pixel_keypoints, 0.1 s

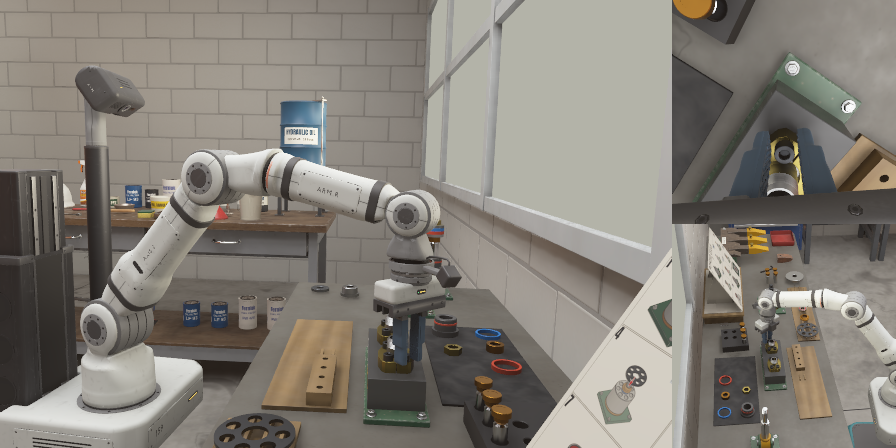R 114 206 819, -1 99 13, -82 6 -57, 21. Base. Camera 397, 2 -99 -13

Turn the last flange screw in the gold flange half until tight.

R575582504576685512568698496 B500500500
